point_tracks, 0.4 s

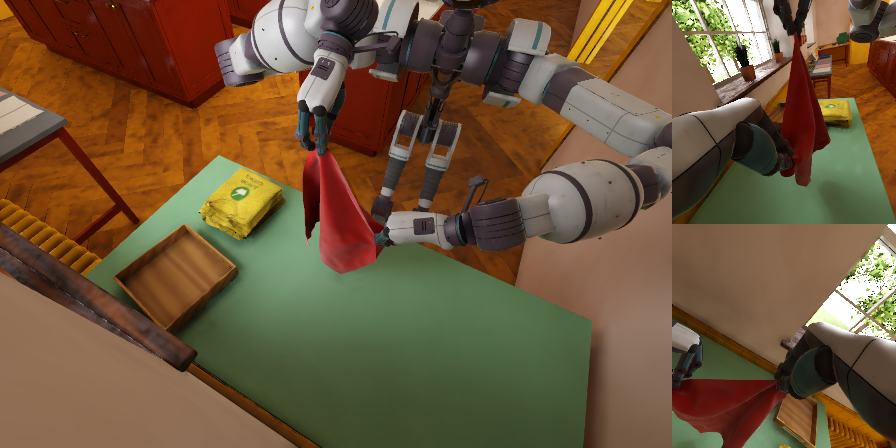R -36 -164 660, -11 70 71, -47 59 -66, 0, tips 20 50 153, 31 62 155, 5 59 154. L 128 29 766, -22 26 94, 97 6 21, 0, tips 20 -47 154, 31 -61 154, 6 -61 155. Base. Camera 974, 2 -58 -82
0: (322.8, 85.5, 0.575)
1: (320.2, 141.7, 0.666)
2: (315.4, 145.8, 0.653)
3: (0.020, 0.050, 0.153)
4: (0.031, 0.062, 0.155)
5: (0.005, 0.059, 0.154)
10: (410.9, 222.2, 0.653)
11: (392.4, 235.5, 0.768)
12: (384.6, 235.0, 0.763)
13: (0.020, -0.047, 0.154)
14: (0.031, -0.061, 0.154)
15: (0.006, -0.061, 0.155)
base: (0.000, 0.000, 0.000)

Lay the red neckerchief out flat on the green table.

0: (322.6, 85.7, 0.575)
1: (320.1, 141.9, 0.666)
2: (315.2, 146.0, 0.653)
3: (0.024, 0.070, 0.146)
4: (0.029, 0.048, 0.149)
5: (0.006, 0.054, 0.151)
10: (393.4, 225.2, 0.691)
11: (375.1, 235.0, 0.806)
12: (367.7, 235.9, 0.799)
13: (0.023, -0.070, 0.146)
14: (0.029, -0.049, 0.150)
15: (0.007, -0.054, 0.151)
